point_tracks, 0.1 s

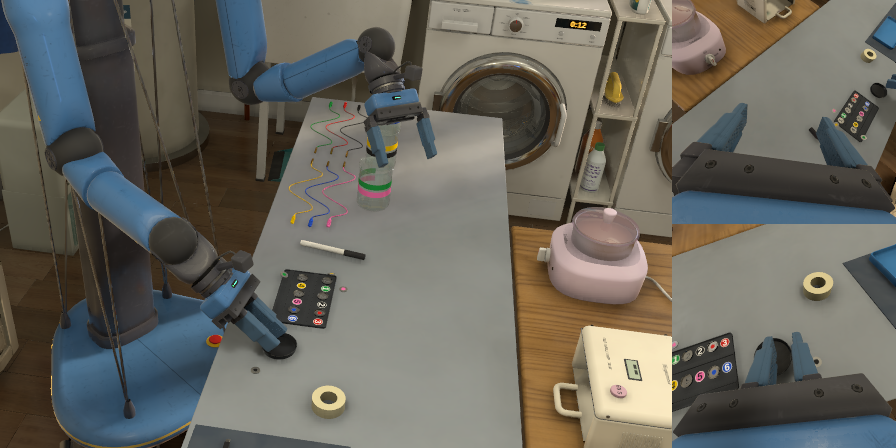R -103 182 1365, 69 70 19, -31 52 -80, 24. L 134 -130 1592, 26 96 -15, -91 19 -36, 94. Camera 967, 6 -83 -56
0: (219.1, 284.5, 1.343)
1: (276.9, 326.4, 1.383)
2: (267.1, 343.2, 1.348)
10: (388.9, 95.5, 1.610)
11: (378.9, 159.2, 1.571)
12: (431.8, 149.7, 1.613)

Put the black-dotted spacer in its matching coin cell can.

0: (206.1, 296.0, 1.327)
1: (264.4, 340.1, 1.363)
2: (252.8, 357.1, 1.329)
10: (388.9, 95.5, 1.610)
11: (378.9, 159.2, 1.572)
12: (431.8, 149.7, 1.613)
